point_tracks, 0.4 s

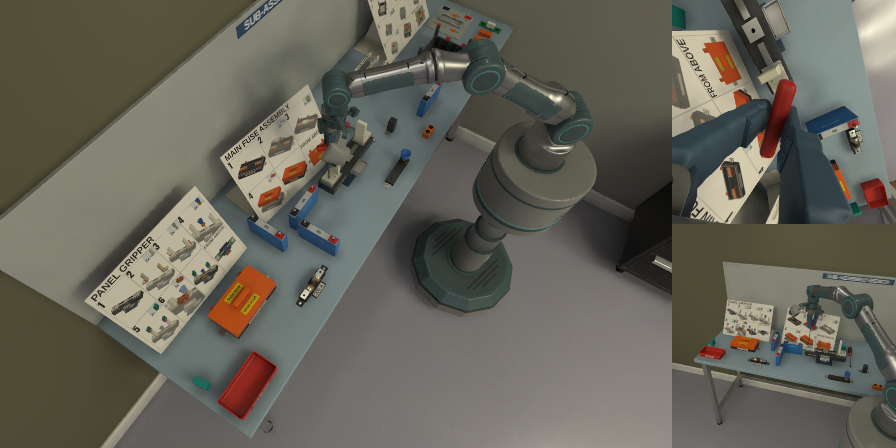R -14 -235 1325, -6 48 88, 26 85 -45, 17. Base. Camera 1334, 6 -47 -88
0: (332.5, 122.0, 1.220)
1: (329.0, 143.8, 1.333)
2: (332.0, 152.8, 1.317)
base: (0.000, 0.000, 0.000)

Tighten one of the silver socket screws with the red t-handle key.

0: (334.0, 121.1, 1.224)
1: (329.4, 146.2, 1.331)
2: (335.2, 148.4, 1.328)
